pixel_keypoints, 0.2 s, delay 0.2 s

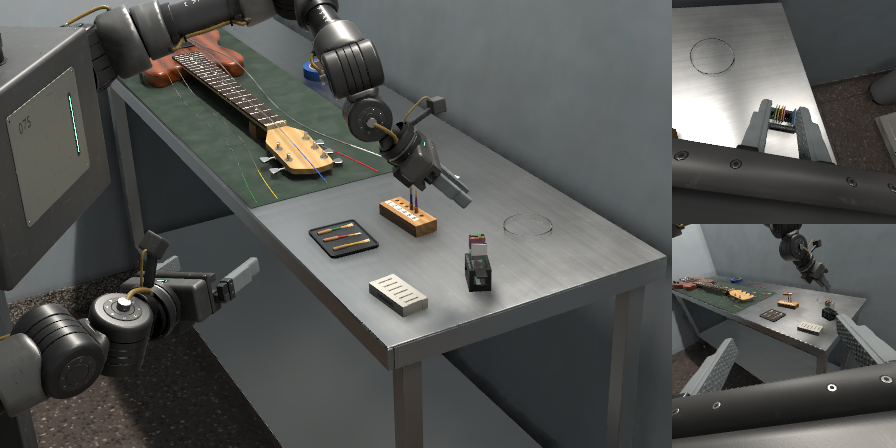R -162 55 1447, 42 -34 84, 90 0 -44, 110. L 204 -48 1823, 75 59 31, 2 45 -89, 28. Camera 959, -5 -89 -46

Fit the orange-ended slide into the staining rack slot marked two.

R324618500 L564372495619449496616430496
